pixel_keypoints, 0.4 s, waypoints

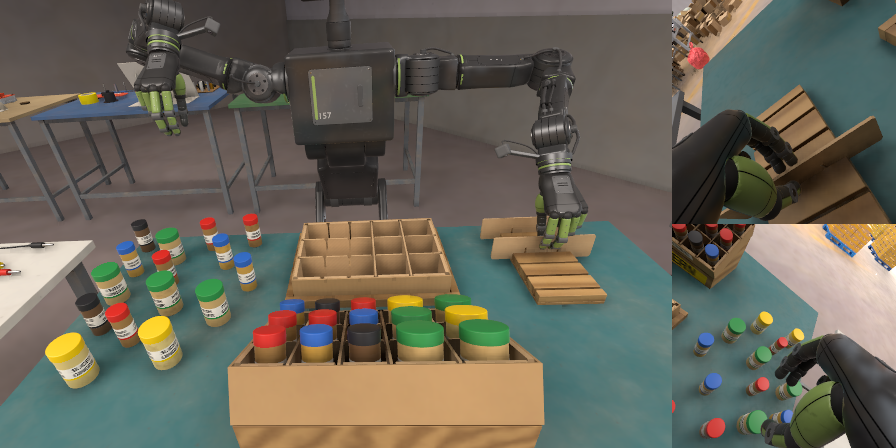R -327 -206 772, 7 85 52, -4 52 -85, 44, tips 15 17 124, 23 76 126, 6 77 125, -10 40 66, -22 39 60. L 441 33 787, 6 85 52, 4 -52 85, 14, tips 15 -32 124, 23 -61 126, 6 -61 125, -10 -40 66, -21 -39 60. Base. Camera 1317, -7 -85 -51

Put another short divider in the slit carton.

R325258500349344500336358500t500500500i500499500m500500500r500500499l500500500 L720445500704517495708526505t500496500i500506500m500505500r500500500l500500500 B500500500
